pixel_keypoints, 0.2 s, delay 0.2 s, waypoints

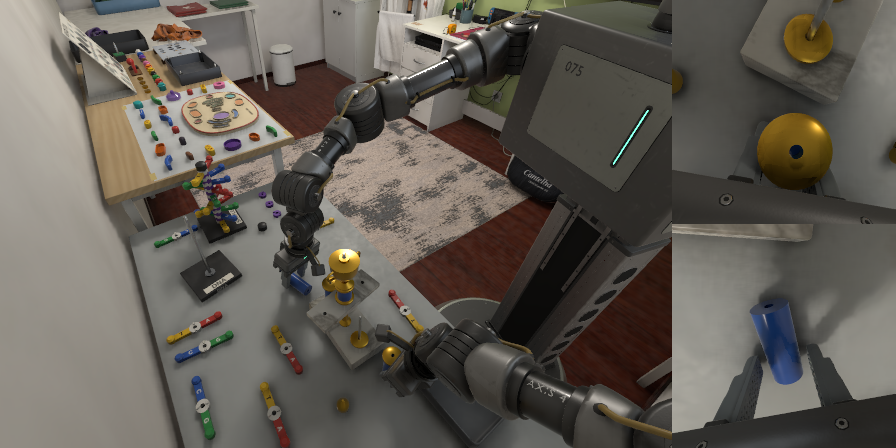R -111 139 877, -18 69 70, -65 45 -61, 45. L 116 303 702, -28 47 84, 67 -52 52, 28. Camera 727, -3 -72 -69

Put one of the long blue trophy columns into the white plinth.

R462535502461573492452584512 L581703503564696512543736493
